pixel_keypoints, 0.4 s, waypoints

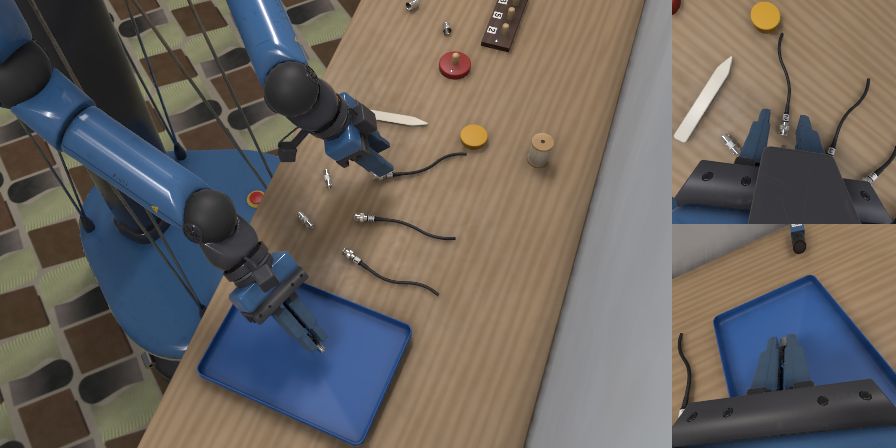R -34 159 1130, 61 75 25, -67 66 -34, 10. L 70 -106 1275, 59 36 72, 10 86 -50, 34. Camera 1106, -6 -50 -86

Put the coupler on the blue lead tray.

R423586521481670519472685522 L490299461538376464534334464
